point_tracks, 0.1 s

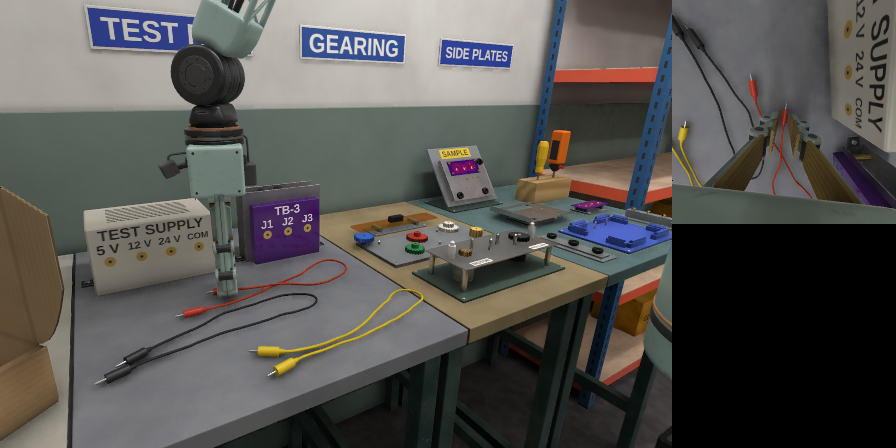R -194 97 734, -1 95 32, -25 -31 92, 22. Base. Camera 355, 1 -95 -31
0: (220.1, 213.0, 0.696)
1: (225.7, 283.0, 0.715)
2: (225.4, 272.9, 0.753)
base: (0.000, 0.000, 0.000)

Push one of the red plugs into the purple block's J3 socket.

0: (220.6, 215.9, 0.697)
1: (225.9, 285.7, 0.716)
2: (225.6, 275.4, 0.754)
